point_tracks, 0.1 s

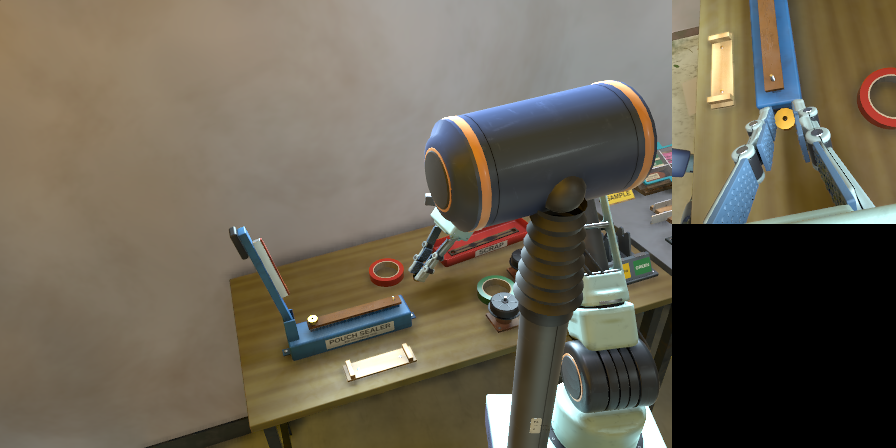R 205 112 1266, -49 82 30, -34 -50 80, 21. Base. Camera 965, -13 -81 -57
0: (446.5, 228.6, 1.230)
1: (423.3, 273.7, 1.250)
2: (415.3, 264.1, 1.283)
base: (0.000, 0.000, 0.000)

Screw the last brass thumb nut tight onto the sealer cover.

0: (427.6, 227.0, 1.244)
1: (411.6, 274.9, 1.250)
2: (402.1, 269.0, 1.273)
